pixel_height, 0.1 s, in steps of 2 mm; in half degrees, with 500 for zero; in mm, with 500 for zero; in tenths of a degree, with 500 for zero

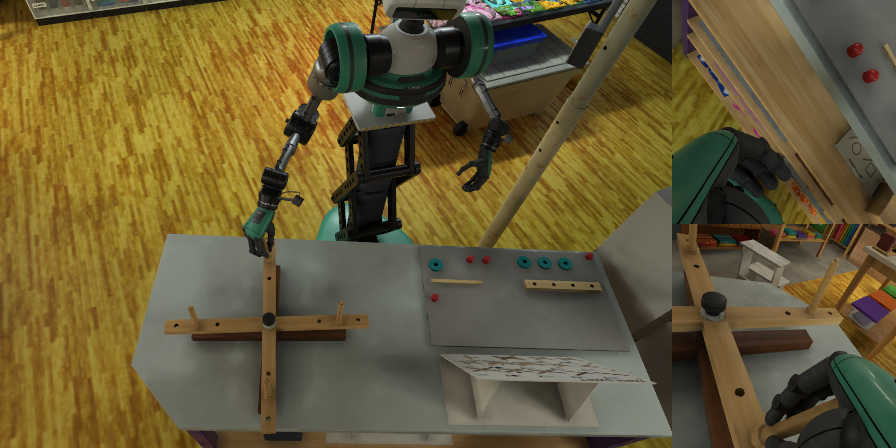R -120 1105 700, 18 96 -21, -63 -5 -78, 5, tips 15 37 124, 24 56 125, 6 58 125, -10 41 57, -22 41 52. L 547 1131 1047, -83 41 -37, -55 -70 45, 52, tips 15 -13 124, 21 -80 125, 4 -81 125, -12 -80 121, -27 -83 110. Base. Camera 2077, 6 80 59, 100 -8 0

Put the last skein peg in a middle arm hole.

R266250486502500502495t502511496i498494498m500495498r500500500l500500500 L463180473t500501500i500500500m500499500r500500500l500501500 B500500500
